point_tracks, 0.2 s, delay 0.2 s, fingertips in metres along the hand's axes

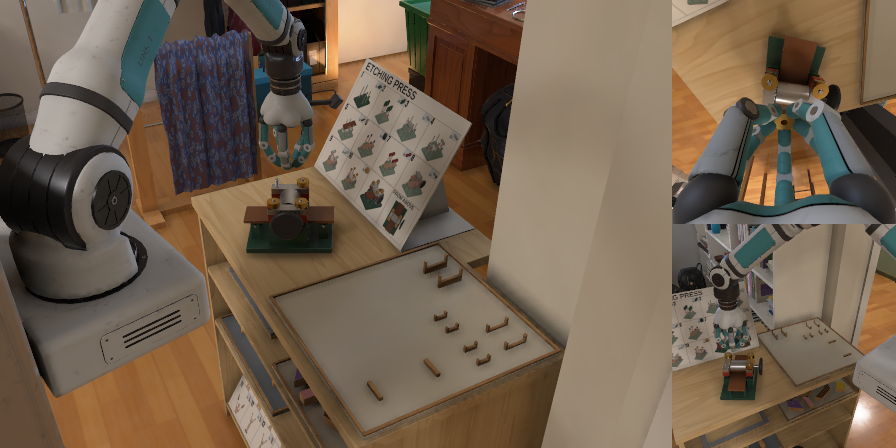R -95 -134 1390, 1 83 55, -70 40 -59, 21, tips 0 -17 146, 16 -5 147, 12 16 147, -11 16 147, -17 -5 147. Base. Camera 842, -1 -83 -55
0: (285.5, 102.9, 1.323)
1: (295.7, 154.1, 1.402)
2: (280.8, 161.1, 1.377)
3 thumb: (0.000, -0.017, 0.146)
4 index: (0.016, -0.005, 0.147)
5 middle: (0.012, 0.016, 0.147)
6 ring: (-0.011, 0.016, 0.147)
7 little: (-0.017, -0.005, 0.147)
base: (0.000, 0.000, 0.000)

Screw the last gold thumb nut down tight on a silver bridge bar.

0: (271.1, 101.1, 1.350)
1: (277.7, 152.3, 1.426)
2: (270.7, 157.6, 1.407)
3 thumb: (0.000, -0.004, 0.139)
4 index: (-0.004, 0.001, 0.136)
5 middle: (0.000, 0.000, 0.136)
6 ring: (0.001, -0.002, 0.135)
7 little: (0.002, 0.002, 0.136)
